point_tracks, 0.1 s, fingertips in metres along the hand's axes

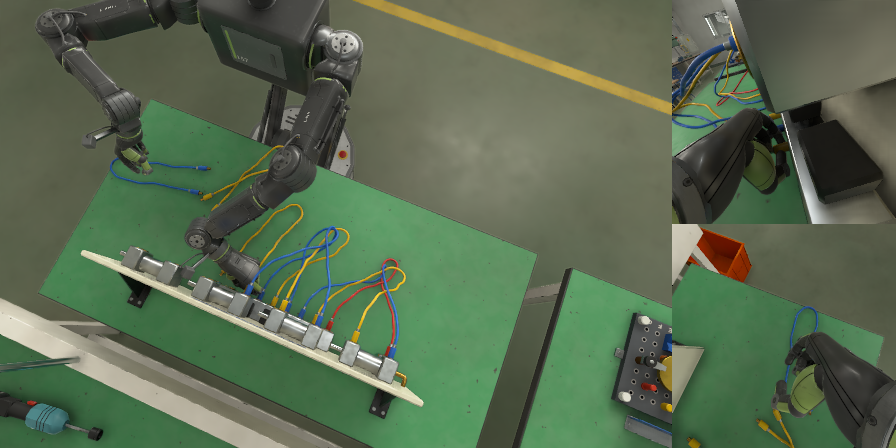R -520 -134 1174, 33 73 60, -77 -17 62, 15, tips 17 26 107, 17 68 107, 7 43 74, -10 40 66, -22 39 59. L -244 188 1204, 3 65 76, -94 -25 25, 0, tips 13 -37 104, 18 -58 107, 7 -46 62, -11 -44 55, -22 -42 50. Base. Camera 2110, 0 -24 -97
0: (115.1, 135.9, 1.101)
1: (146.4, 174.1, 1.163)
2: (140.1, 172.8, 1.185)
3 thumb: (0.017, 0.026, 0.107)
4 index: (0.017, 0.068, 0.107)
5 middle: (0.007, 0.043, 0.074)
6 ring: (-0.010, 0.040, 0.066)
7 little: (-0.022, 0.039, 0.059)
10: (238.8, 265.7, 1.113)
11: (244.0, 289.6, 1.206)
12: (250.4, 291.7, 1.201)
13 thumb: (0.013, -0.037, 0.104)
14 index: (0.018, -0.058, 0.107)
15 middle: (0.007, -0.046, 0.062)
16 ring: (-0.011, -0.044, 0.055)
17 little: (-0.022, -0.042, 0.050)
base: (0.000, 0.000, 0.000)

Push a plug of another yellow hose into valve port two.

0: (114.6, 137.1, 1.102)
1: (146.0, 175.2, 1.164)
2: (139.7, 173.8, 1.186)
3 thumb: (0.017, 0.025, 0.107)
4 index: (0.017, 0.069, 0.107)
5 middle: (0.007, 0.044, 0.074)
7 little: (-0.021, 0.039, 0.059)
10: (239.8, 265.7, 1.111)
11: (243.9, 289.2, 1.206)
12: (250.1, 291.7, 1.200)
13 thumb: (0.021, -0.056, 0.091)
14 index: (0.024, -0.036, 0.092)
17 little: (-0.021, -0.042, 0.051)
base: (0.000, 0.000, -0.001)
